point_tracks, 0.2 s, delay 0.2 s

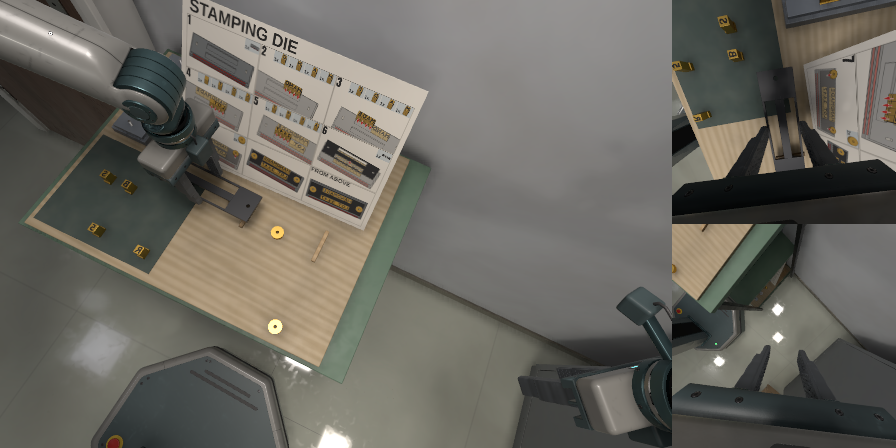R 291 216 501, -11 33 94, 98 -13 16, 50. L -249 -78 695, -7 35 93, 45 -82 35, 59. Base. Camera 717, 10 -34 -94
0: (620.9, 388.7, 0.388)
1: (524.4, 385.8, 0.495)
2: (569.6, 375.4, 0.506)
10: (184.1, 147.7, 0.584)
11: (215.6, 166.2, 0.709)
12: (192.0, 198.6, 0.682)
base: (0.000, 0.000, 0.000)

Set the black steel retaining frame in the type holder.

0: (620.5, 388.3, 0.388)
1: (524.2, 385.5, 0.495)
2: (569.4, 375.1, 0.506)
10: (134.9, 101.7, 0.569)
11: (179.4, 136.9, 0.690)
12: (144.2, 152.6, 0.672)
